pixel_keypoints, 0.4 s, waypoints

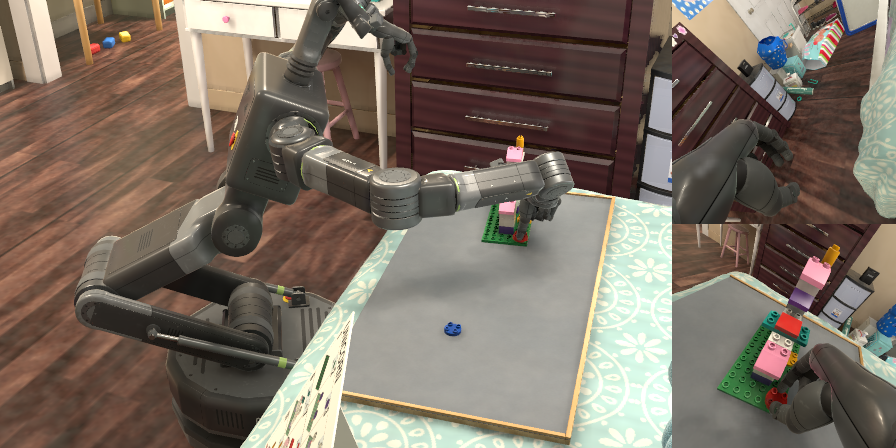R 391 12 1889, -17 82 55, 31 -48 82, 6, tips 15 32 125, 16 60 126, 7 45 63, -10 43 56, -22 42 51. L 166 -406 2343, 11 86 50, -94 25 -23, 28, tips 15 -25 124, 24 -69 125, 6 -69 125, -10 -40 66, -21 -39 59. Base. Camera 1000, -5 -87 -49

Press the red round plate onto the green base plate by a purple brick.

R700445504682519505683512502t501512496i502487496m500500501r500499501l500500500 L559201500555270501570264500t500499500i500500500m500500500r500500500l500500500 B500500500
